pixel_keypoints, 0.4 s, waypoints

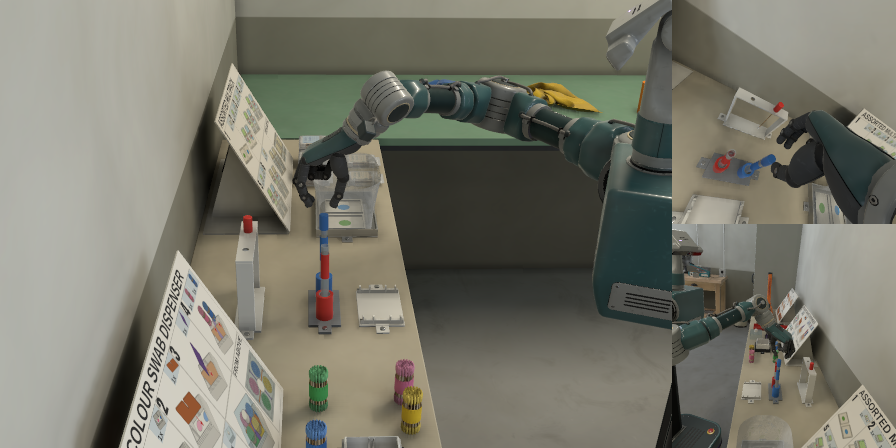R -26 -44 1465, -4 90 44, -98 -11 15, 29, tips 15 25 124, 24 69 126, 7 69 125, -10 40 65, -21 39 59. Base. Camera 854, 1 -89 -46

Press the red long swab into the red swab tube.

R409366495426460497397457497t500499500i500500500r500500499l501500499 B500500500
